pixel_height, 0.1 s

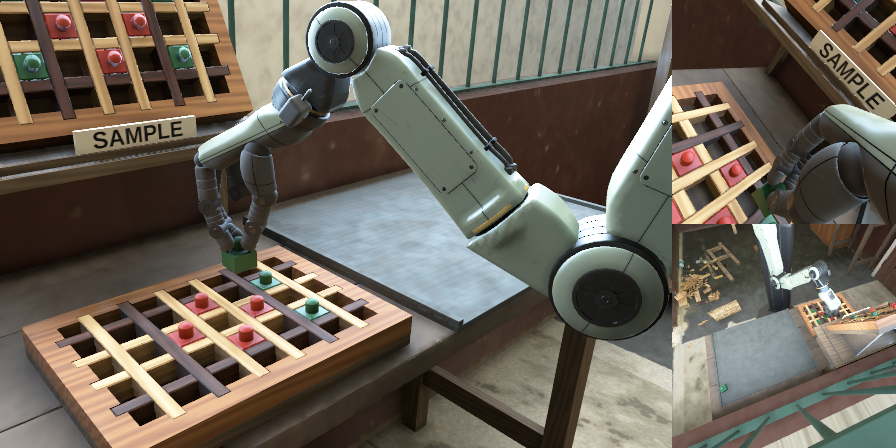R -108 278 649, -1 100 0, -92 -1 39, 5, tips 19 43 149, 31 66 150, 8 68 150, -14 51 67. Base. Camera 393, 1 37 93, 100 -3 0

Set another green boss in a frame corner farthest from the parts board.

R198244117500496501495t501508498i500496498m500497499r500500500 B500500500
